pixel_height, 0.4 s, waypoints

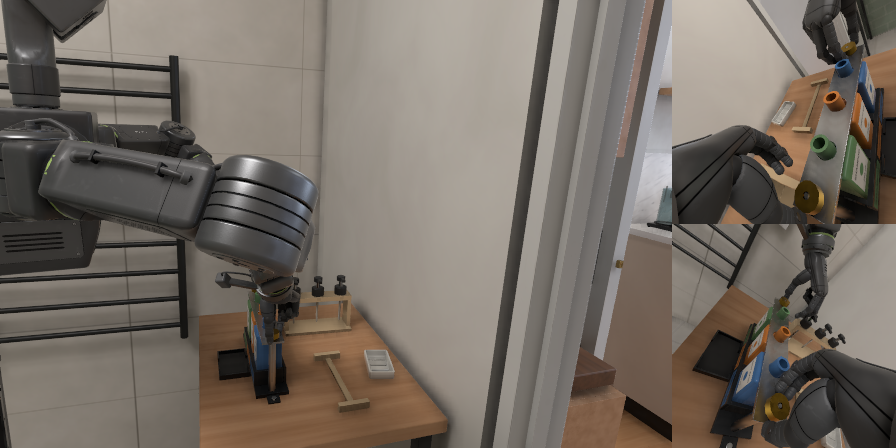R -102 388 743, 0 100 -2, 8 2 100, 31, tips 13 17 105, 20 60 105, 5 60 105, -9 34 56, -18 33 50. L -147 385 967, 0 100 -1, -94 0 35, 41, tips 8 -9 105, 20 -63 106, 5 -62 105, -9 -34 55, -18 -33 50. Base. Camera 517, 1 23 97, 100 -4 0

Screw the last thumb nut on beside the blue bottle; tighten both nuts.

R273331130502416500494t500505500i500497500m500497500l501500499 L270288132500500500482t504492500i500500500m500500500r500501500l500500500 B500500500
